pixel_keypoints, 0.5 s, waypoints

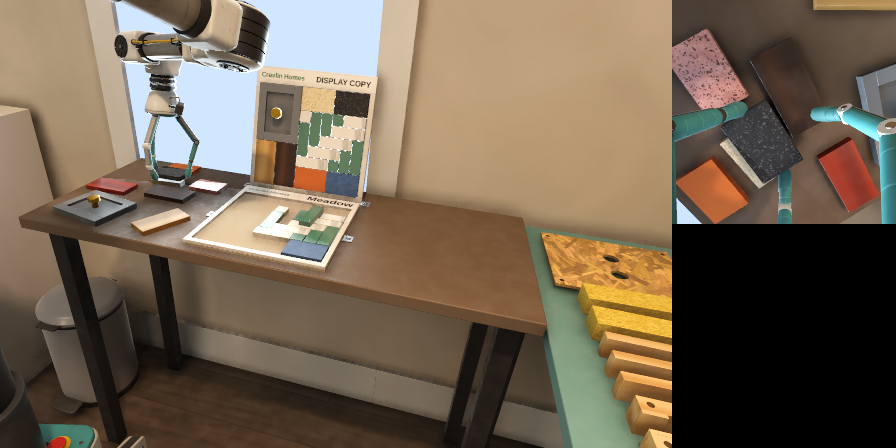R -433 -130 1124, -9 94 32, -96 0 -28, 84, tips 0 -51 200, 34 20 199, -46 28 200. Base. Camera 477, 5 -88 -47

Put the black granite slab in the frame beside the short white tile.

R376361471394435471356434473t500506500i502501500m507492499 B500500500
